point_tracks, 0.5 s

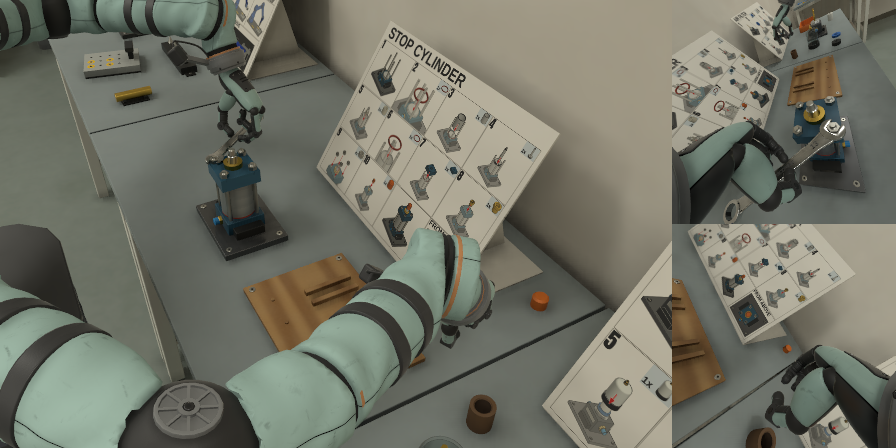R 151 130 750, 1 77 64, 67 -47 57, 6, tips 15 26 91, 15 53 92, 6 36 62. L -167 -141 1059, -26 83 49, -89 -40 20, 3, tips 15 -26 91, 15 -47 92, 5 -37 52. Camera 687, 0 -77 -64
0: (474.7, 258.2, 0.673)
1: (454.8, 338.6, 0.742)
2: (467.1, 325.9, 0.757)
3: (0.015, 0.026, 0.091)
4: (0.015, 0.053, 0.092)
5: (0.006, 0.036, 0.062)
10: (249.8, 71.6, 1.000)
11: (230.1, 136.5, 1.062)
12: (242.0, 141.7, 1.057)
13: (0.015, -0.026, 0.091)
14: (0.015, -0.047, 0.092)
15: (0.005, -0.037, 0.052)

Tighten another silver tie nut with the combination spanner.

0: (474.6, 258.4, 0.673)
1: (454.8, 338.7, 0.742)
2: (467.0, 326.1, 0.757)
3: (0.015, 0.025, 0.090)
5: (0.006, 0.036, 0.063)
10: (252.7, 72.6, 0.996)
11: (233.3, 137.3, 1.059)
12: (243.3, 142.2, 1.054)
13: (0.015, -0.033, 0.088)
14: (0.017, -0.044, 0.090)
